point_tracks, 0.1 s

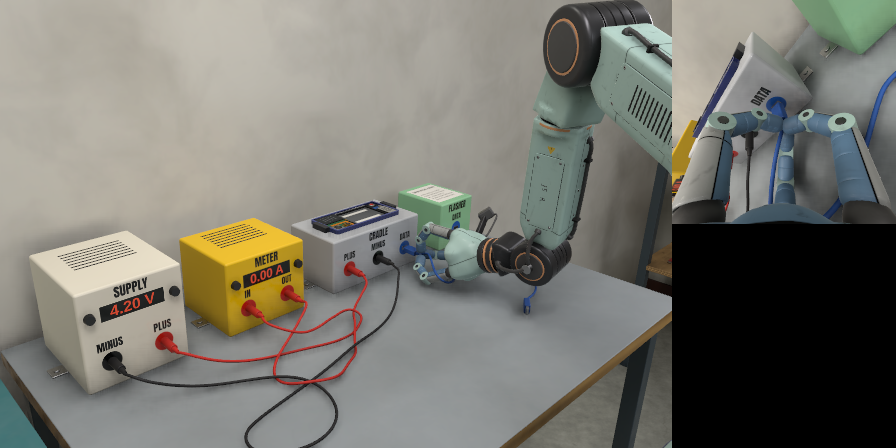R 157 55 1184, -67 1 74, 31 91 26, 2, tips 0 -9 132, 5 4 131, -8 8 133. Base. Camera 514, 0 -93 -36
0: (471.2, 254.0, 1.095)
1: (416.7, 247.2, 1.181)
2: (419.8, 257.7, 1.187)
3: (0.000, -0.009, 0.132)
4: (0.005, 0.004, 0.131)
5: (-0.008, 0.008, 0.133)
base: (0.000, 0.000, 0.000)

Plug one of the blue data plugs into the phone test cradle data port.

0: (467.1, 252.7, 1.100)
1: (413.3, 246.4, 1.187)
2: (416.1, 255.9, 1.192)
3: (0.000, 0.003, 0.123)
4: (-0.008, -0.005, 0.118)
5: (0.009, -0.006, 0.118)
